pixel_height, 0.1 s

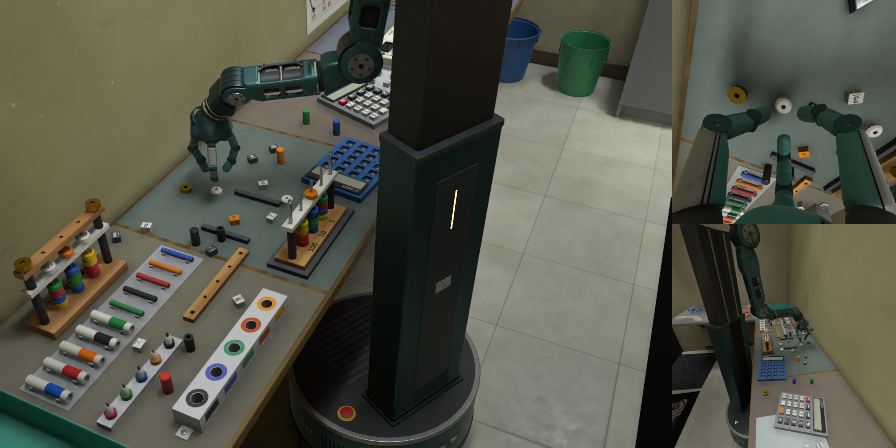R -278 937 1343, -3 100 -2, 91 2 -42, 37, tips 0 -27 153, 23 14 153, -23 13 153. Base. Camera 1008, 0 63 77, 100 0 0

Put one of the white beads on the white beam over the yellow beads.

R214174055500500500499i500500500m500500500 B500500500
